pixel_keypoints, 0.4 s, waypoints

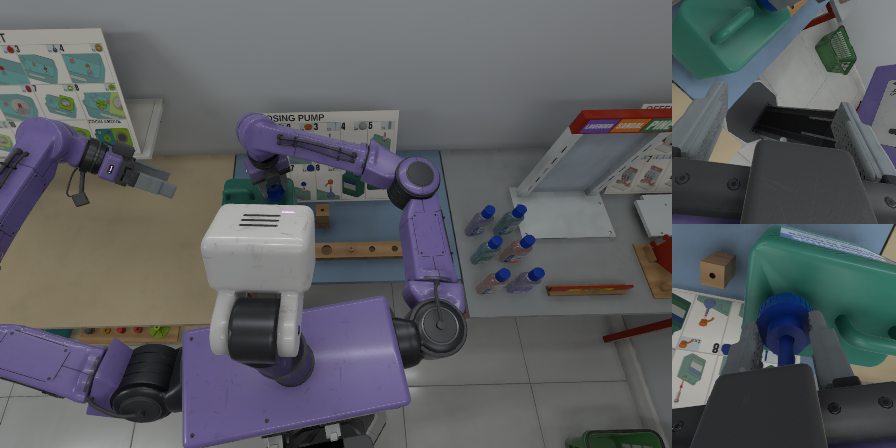R -159 -94 955, 1 44 90, -91 37 -17, 43. L -367 -88 807, 74 30 60, 49 36 -79, 94. Base. Camera 1096, 0 -44 -90

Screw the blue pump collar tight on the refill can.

R430402501440428510435459493 L268404501 B500500500
